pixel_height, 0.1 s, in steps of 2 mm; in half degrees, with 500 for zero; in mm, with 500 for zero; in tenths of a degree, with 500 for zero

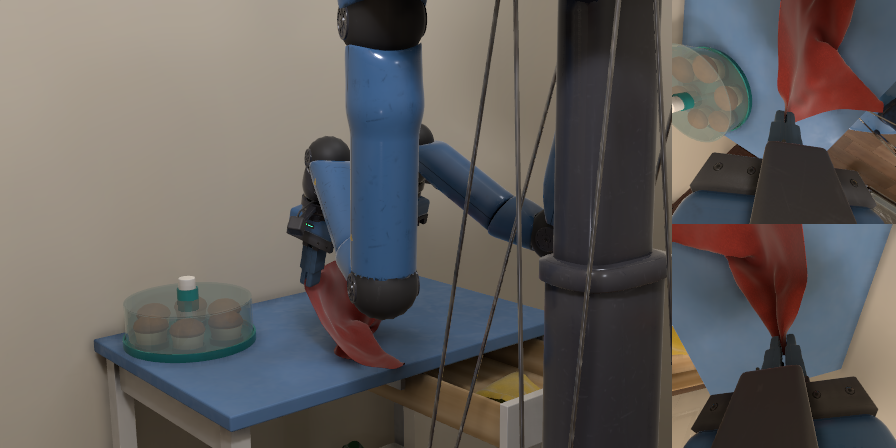R 96 434 1843, -17 96 24, -72 -29 64, 9. L -56 436 1670, -17 96 23, 78 28 -56, 2. Base. Camera 1401, -1 20 98, 100 3 0

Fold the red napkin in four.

R405246489503507505499 L316269488503510507503
